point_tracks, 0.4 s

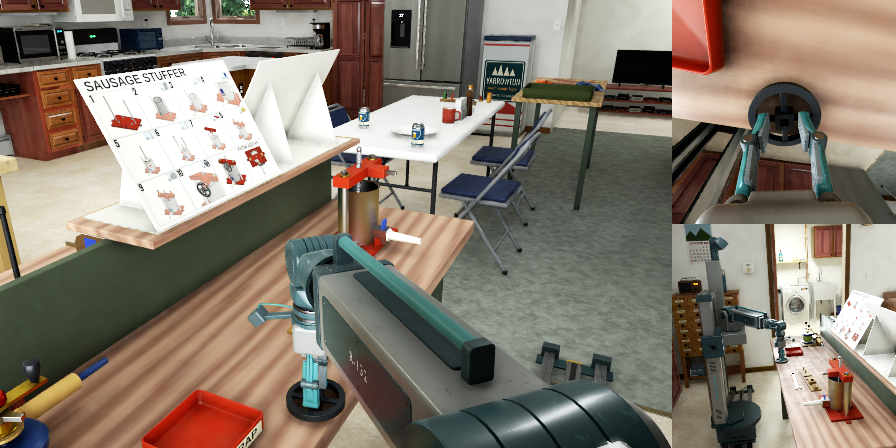R -33 264 883, 0 93 37, 22 -36 91, 37. Base. Camera 603, 0 -93 -37
0: (313.4, 323.1, 0.839)
1: (309.6, 399.3, 0.857)
2: (318.8, 376.9, 0.909)
base: (0.000, 0.000, 0.000)

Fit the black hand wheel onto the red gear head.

0: (313.3, 323.6, 0.840)
1: (311.5, 395.0, 0.868)
2: (317.0, 381.7, 0.899)
